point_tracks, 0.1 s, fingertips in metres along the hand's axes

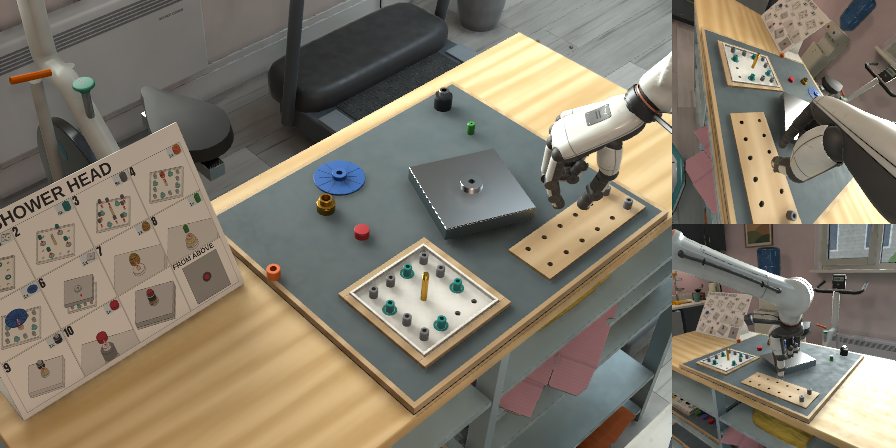R 396 -41 1588, 0 72 69, -100 -4 4, 7, tips 21 46 177, 22 87 179, 9 62 105, -14 57 94, -30 55 84. Base. Camera 2008, 0 -72 -69
0: (584.1, 142.9, 1.505)
1: (579.0, 198.8, 1.587)
2: (562.6, 198.1, 1.588)
3 thumb: (0.021, 0.046, 0.177)
4 index: (0.022, 0.087, 0.179)
5 middle: (0.009, 0.062, 0.105)
6 ring: (-0.014, 0.057, 0.094)
7 little: (-0.030, 0.055, 0.084)
base: (0.000, 0.000, 0.000)

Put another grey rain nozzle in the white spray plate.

0: (602.2, 129.7, 1.532)
1: (597.2, 185.1, 1.615)
2: (581.2, 184.6, 1.616)
3 thumb: (0.021, 0.045, 0.177)
4 index: (0.022, 0.086, 0.179)
6 ring: (-0.014, 0.057, 0.093)
7 little: (-0.030, 0.056, 0.084)
